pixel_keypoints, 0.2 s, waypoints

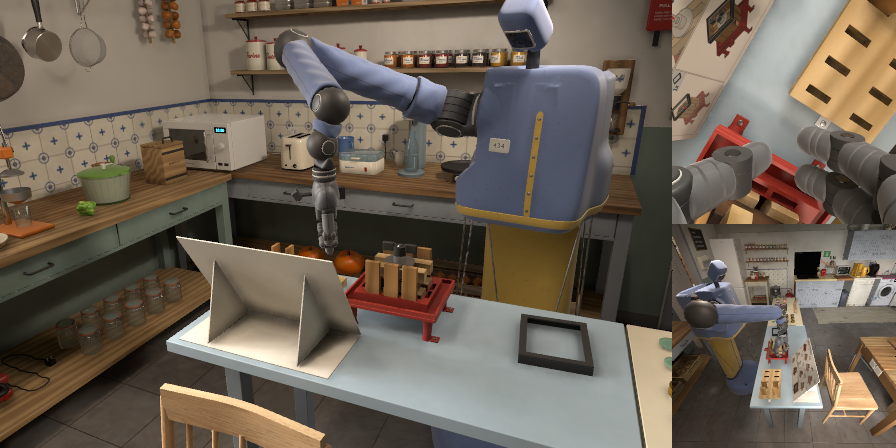R -19 51 1311, 6 92 38, -8 -38 92, 17, tips 0 -20 177, 15 19 178, -15 19 178. Base. Camera 1520, -3 -94 -33

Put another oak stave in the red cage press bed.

R470465532474530533472525525t500500500i500500500m500500501 B500500500
